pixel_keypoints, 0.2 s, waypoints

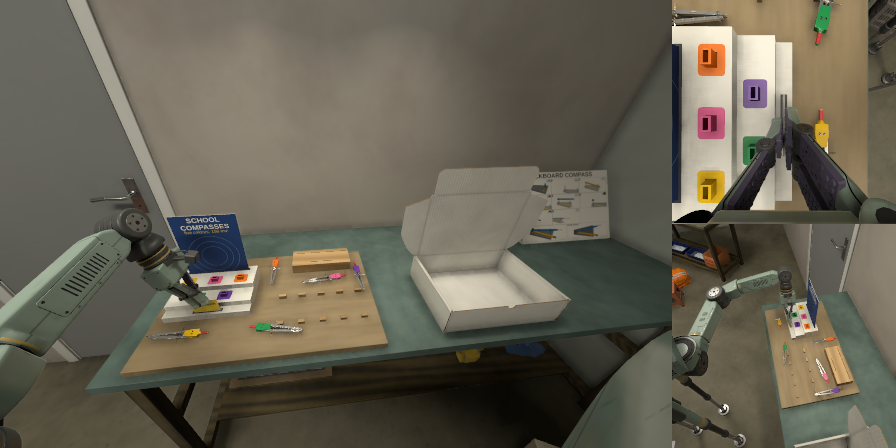R -363 202 597, 34 79 51, 11 50 -86, 2. Base. Camera 562, 0 -86 -51

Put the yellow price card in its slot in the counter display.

R332566502365608496362615508 B500500500
